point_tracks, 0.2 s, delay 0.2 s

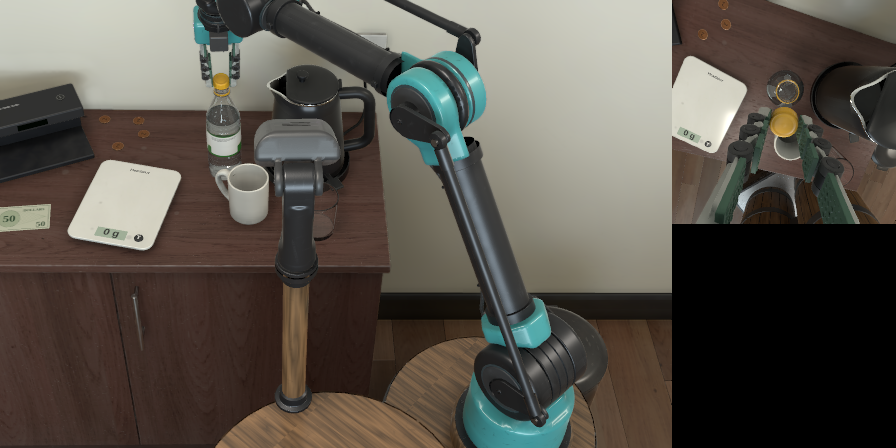R -214 -275 1946, -6 54 84, 99 -4 10, 30. Camera 1516, 4 -68 -73
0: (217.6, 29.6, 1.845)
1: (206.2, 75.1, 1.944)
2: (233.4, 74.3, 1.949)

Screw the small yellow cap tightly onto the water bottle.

0: (220.2, 28.4, 1.850)
1: (215.6, 73.6, 1.949)
2: (226.3, 72.6, 1.952)
